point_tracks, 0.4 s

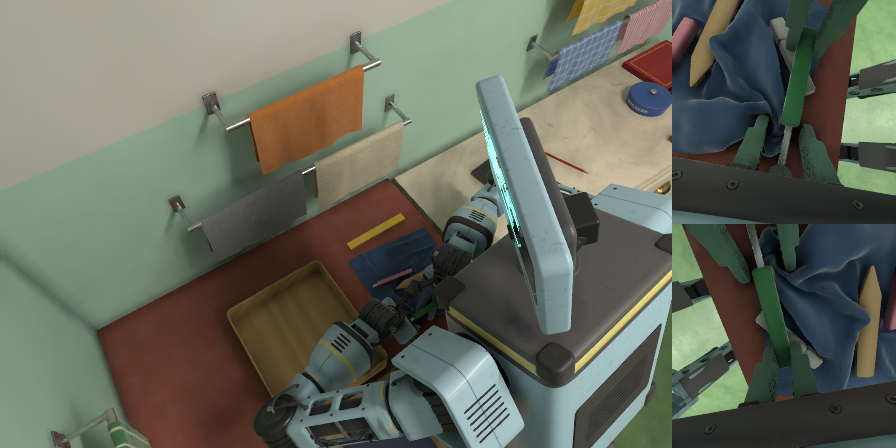R 274 205 1268, 3 56 83, -54 -69 48, 15. L 198 259 1265, 49 21 85, 54 69 -48, 35. Base. Camera 1220, -3 -55 -83
0: (445.4, 279.2, 1.168)
1: (442.2, 305.1, 1.260)
2: (433.8, 295.0, 1.276)
10: (392.4, 319.2, 1.164)
11: (416.2, 329.0, 1.252)
12: (403.5, 312.7, 1.278)
base: (0.000, 0.000, 0.000)

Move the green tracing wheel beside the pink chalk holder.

0: (449.6, 275.6, 1.170)
1: (445.3, 300.8, 1.263)
2: (438.5, 292.7, 1.276)
10: (392.5, 319.4, 1.166)
11: (416.4, 329.4, 1.254)
12: (403.7, 313.2, 1.281)
base: (0.000, 0.000, -0.001)
